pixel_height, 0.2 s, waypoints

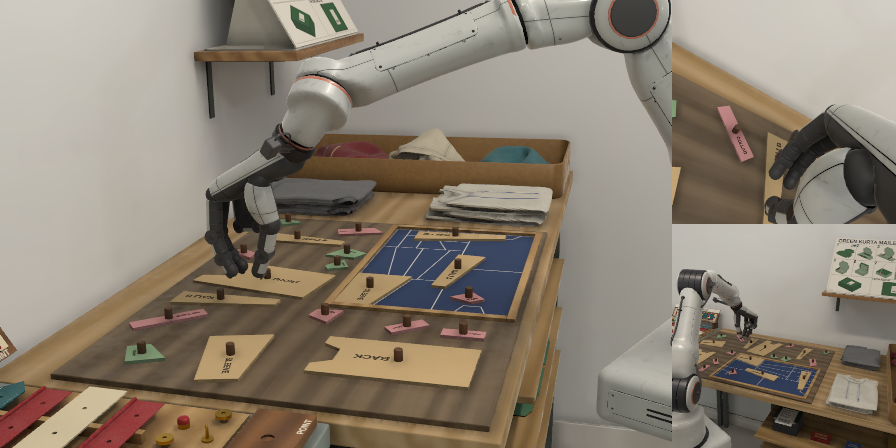R -147 422 1284, 1 100 0, -87 1 50, 19, tips 21 46 176, 34 87 178, 8 87 178, -14 57 94, -30 56 85. Base. Camera 503, -1 27 96, 100 3 0

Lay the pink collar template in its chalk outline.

R209272076499505501499t500500500i500500500r500500500l501500499 B500500500
